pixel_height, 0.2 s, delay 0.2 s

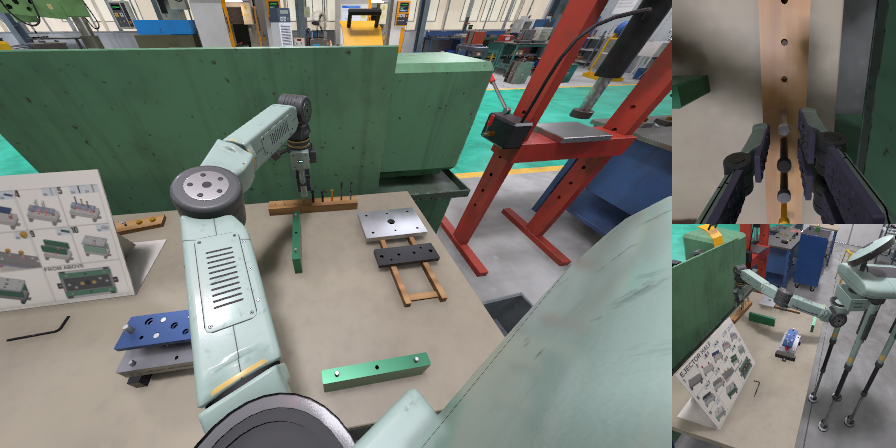R -106 418 632, 0 100 0, -12 0 99, 22. Base. Camera 504, 0 67 74, 100 0 0

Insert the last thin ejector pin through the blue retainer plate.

R303188087500500499485 B500500500
